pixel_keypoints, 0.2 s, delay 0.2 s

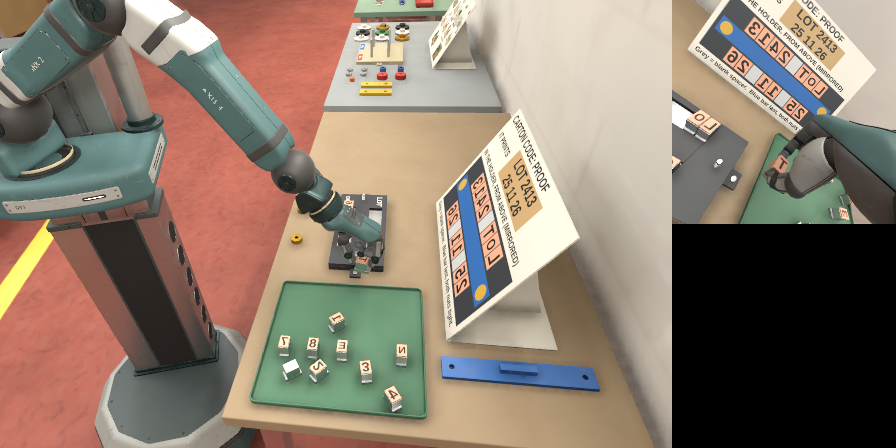R 52 72 840, 5 76 65, 97 12 -22, 10, tips 15 29 124, 15 66 125, 7 44 71. Base. Camera 671, -5 -77 -63

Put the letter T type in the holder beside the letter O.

R534429605529496595540496600t500501500i500499500m500500500 B500500500
